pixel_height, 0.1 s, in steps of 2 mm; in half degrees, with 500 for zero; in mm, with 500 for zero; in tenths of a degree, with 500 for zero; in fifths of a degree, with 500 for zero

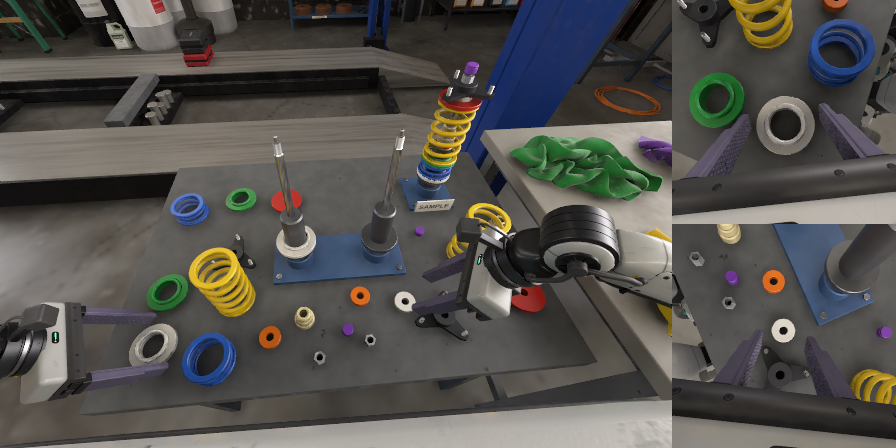R 169 479 211, -35 92 18, 45 0 90, 61. L -348 540 137, 42 86 27, 55 -1 -84, 98. Base. Head -3 52. Camera 1281, 0 79 61, 100 0 0

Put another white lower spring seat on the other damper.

R425291401500500500500 L151341371500500500506 B500500500
